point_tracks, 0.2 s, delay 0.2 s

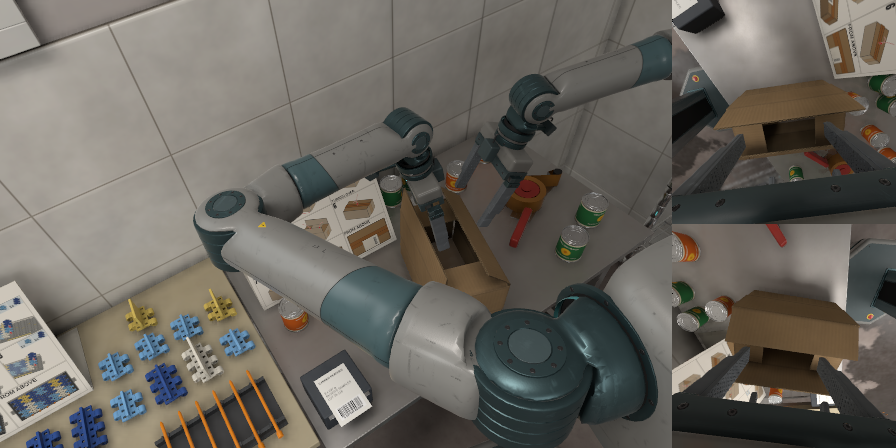R 299 -50 1041, -23 68 69, 23 73 -64, 110. L 202 -8 1015, 31 58 76, -24 -72 65, 128. Base. Camera 1077, -10 -65 -76
0: (497.3, 157.7, 0.958)
1: (459.8, 180.5, 1.083)
2: (484.5, 221.9, 0.999)
10: (419.8, 183.3, 0.924)
11: (417.6, 195.6, 1.063)
12: (442.9, 245.4, 0.967)
base: (0.000, 0.000, 0.000)

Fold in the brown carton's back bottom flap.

0: (520.8, 156.0, 0.954)
1: (481.6, 179.5, 1.080)
2: (508.7, 220.7, 0.995)
10: (433.2, 176.8, 0.937)
11: (426.7, 190.7, 1.077)
12: (452.8, 239.3, 0.981)
